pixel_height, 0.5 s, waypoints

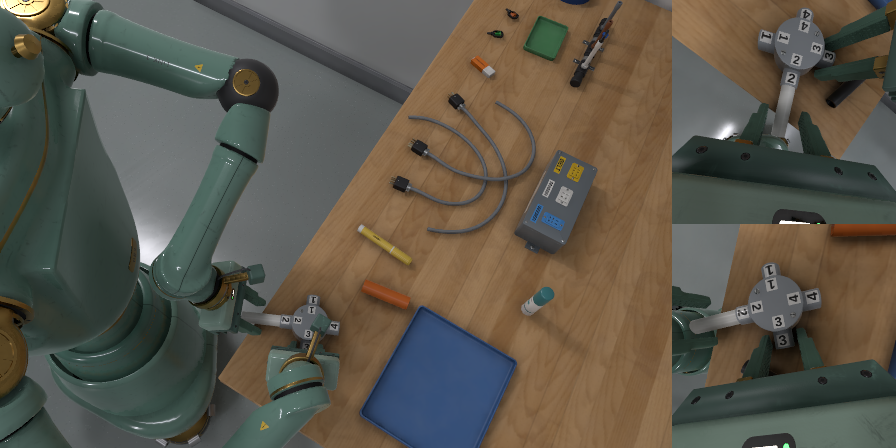R 4 973 226, 5 87 50, 99 1 -11, 35. L -88 960 282, 47 88 -6, -9 -2 -100, 43. Camera 990, 5 90 44, 100 -6 0

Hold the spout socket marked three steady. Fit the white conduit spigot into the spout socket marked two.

R303356097500500500534 L235297119501500499527
